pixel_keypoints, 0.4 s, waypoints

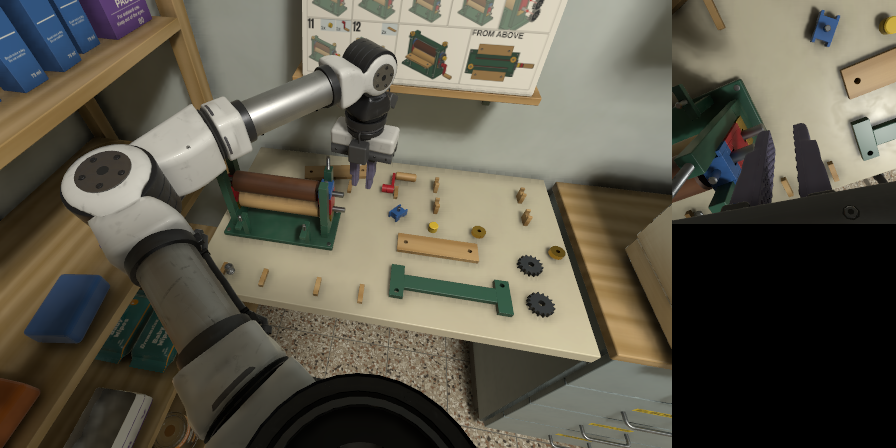R 53 -88 657, 2 63 78, 94 25 -23, 18. Base. Head 10 50. Camera 604, 0 -65 -76

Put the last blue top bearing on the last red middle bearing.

R562401642553451636566464625 B500500500 E499500
